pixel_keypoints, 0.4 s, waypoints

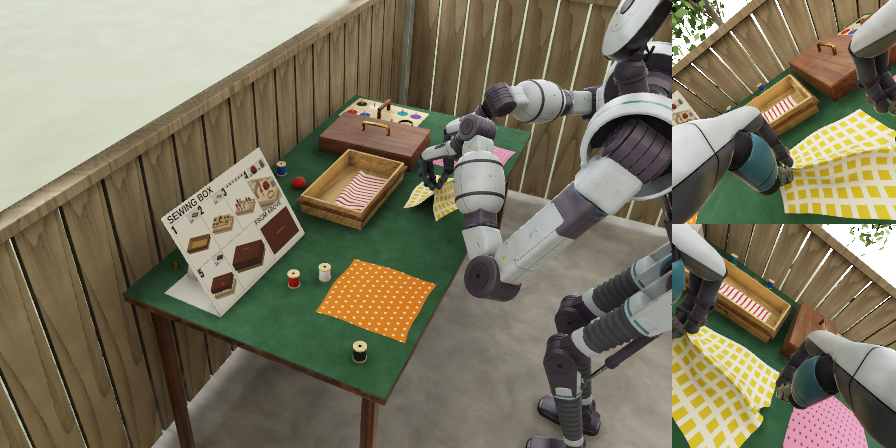R 409 -230 2154, 1 82 58, -89 -26 37, 0, tips 21 53 153, 30 67 154, 6 63 154. L 314 -131 2015, -1 82 57, 90 26 -36, 0, tips 22 -43 153, 30 -61 154, 6 -59 154. Base. Camera 1158, 1 -81 -58

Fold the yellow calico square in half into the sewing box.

R621347497621396496612393498t501500499i500499500m501500500 L599383497t501484495i499509496m500504497 B500500500
